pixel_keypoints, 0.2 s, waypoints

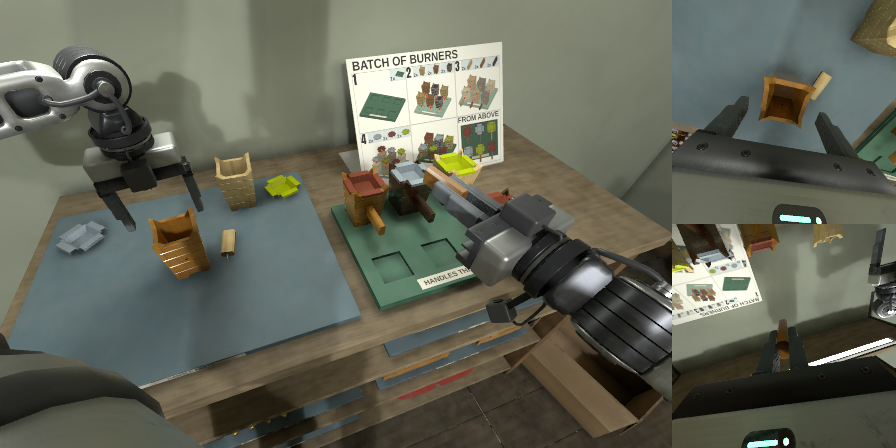R 143 -43 391, -50 -61 61, -86 36 -36, 13. L -279 -19 503, 0 71 70, 89 -32 32, 94. Base. Head 26 45. Camera 1339, 0 -71 -71

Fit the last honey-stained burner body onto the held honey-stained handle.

R695542499617444493605451505 L302402529 B500500500
